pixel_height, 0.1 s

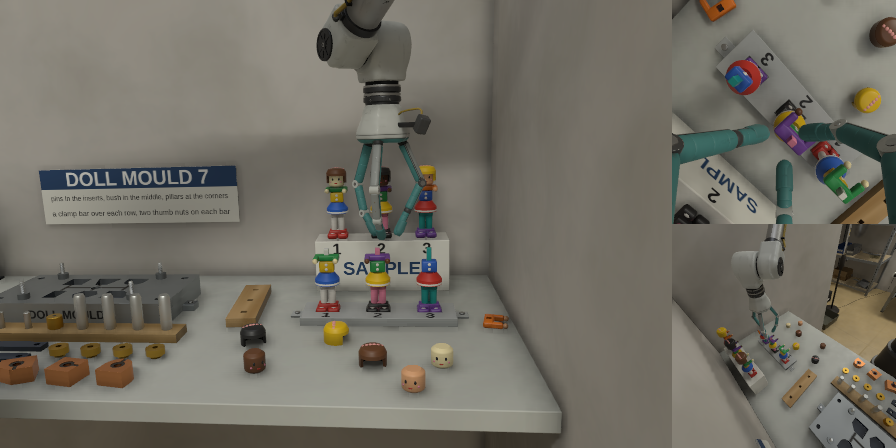R 74 195 900, 0 100 -3, -98 0 -21, 30, tips 0 -22 199, 19 11 199, -18 11 199. Base. Camera 344, -1 20 98, 100 3 0

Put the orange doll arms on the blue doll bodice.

R412226158501547500501t500501500i499500500m500500500 B500500500
